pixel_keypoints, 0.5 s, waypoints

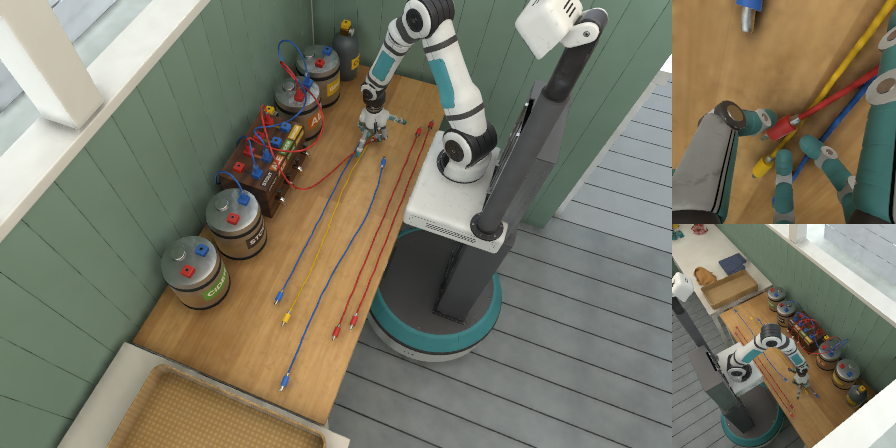R 146 -336 1792, 8 46 88, -61 -68 41, 34, tips 0 -25 147, 112 -36 130, 14 20 147, -15 21 147, -112 -36 130. Base. Camera 1395, 0 -51 -86

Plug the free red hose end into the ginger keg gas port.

R540341502543377503536367501t500501500i501500499m499498500r501499500l499500499 B500499500
